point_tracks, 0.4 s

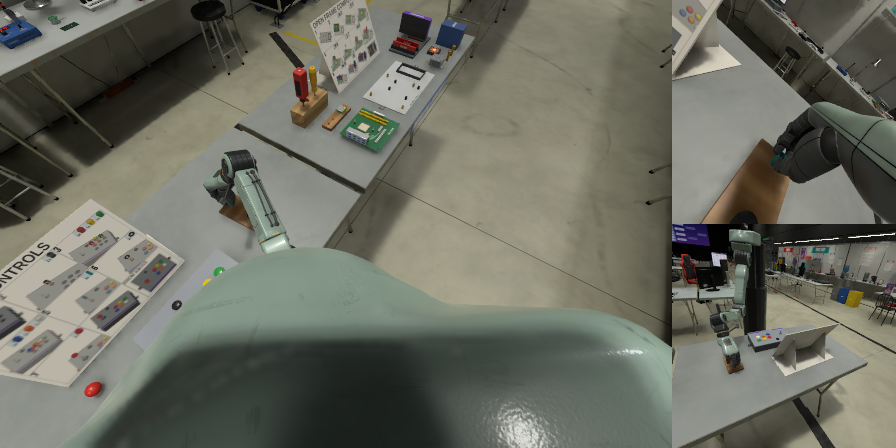R -385 -85 906, 0 46 89, -92 -35 19, 1, tips 19 46 149, 31 69 150, 8 63 149, -13 49 71. Base. Camera 1616, 0 -46 -89
0: (213.5, 178.7, 0.800)
1: (230.3, 200.3, 0.904)
2: (225.4, 198.4, 0.908)
3: (0.019, 0.046, 0.149)
4: (0.031, 0.069, 0.150)
5: (0.008, 0.063, 0.149)
6: (-0.013, 0.049, 0.071)
base: (0.000, 0.000, 0.000)

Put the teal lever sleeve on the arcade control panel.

0: (206.9, 180.0, 0.765)
1: (225.0, 202.3, 0.869)
2: (220.2, 200.4, 0.873)
3: (0.020, 0.053, 0.147)
4: (0.029, 0.063, 0.148)
5: (0.008, 0.062, 0.149)
6: (-0.013, 0.050, 0.068)
